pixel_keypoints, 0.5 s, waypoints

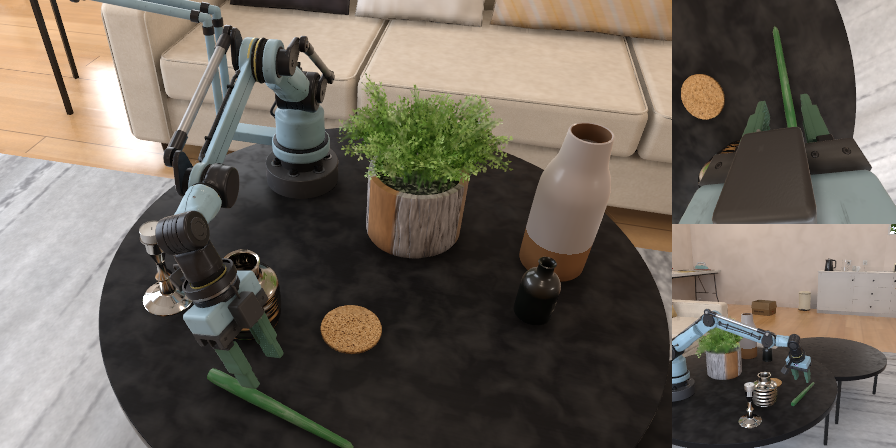R -103 189 783, 38 83 41, -49 55 -67, 46. Camera 1159, 0 -77 -63

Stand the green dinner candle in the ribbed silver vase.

R440674493489746493465802492
